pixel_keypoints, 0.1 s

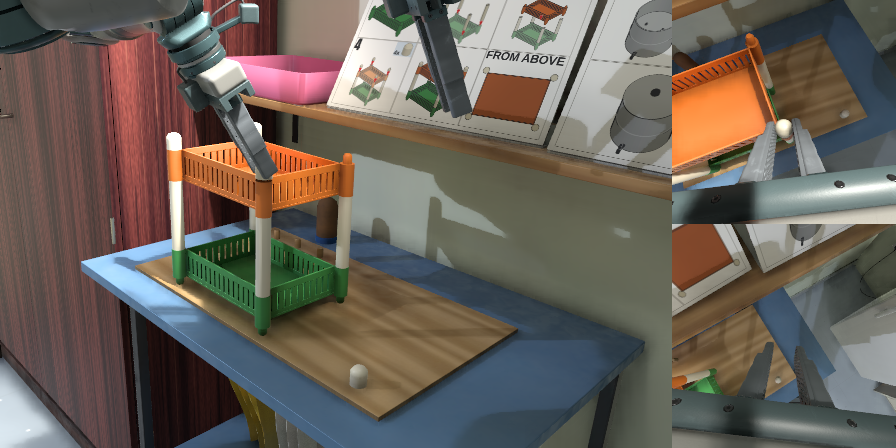R 147 -150 771, 34 87 35, 10 34 -94, 31. L -108 -85 905, 39 74 55, 52 31 -79, 24. Base. Camera 1275, 4 -94 -34

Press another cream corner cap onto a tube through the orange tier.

R589175500612314500623323500 L385319505428426515422421494 B500500500
